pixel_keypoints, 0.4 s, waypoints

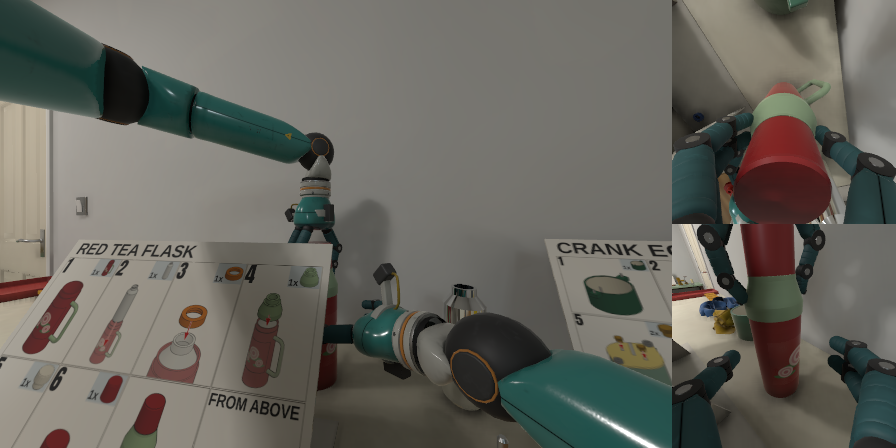R 10 157 376, -49 21 84, 86 -1 51, 98, tips 0 -58 145, 12 57 147, -12 57 147. L -38 97 435, 1 100 0, 66 0 76, 65, tips 0 41 145, 12 -40 147, -12 -42 147. Base. Head 41 0. Camera 291, 0 -100 0

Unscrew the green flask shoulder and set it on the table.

R547662528469652527526630517t500502500i500500500m500500500 L479481500492569488465579512t500499500i500500501m500500501 B500500500 E500500
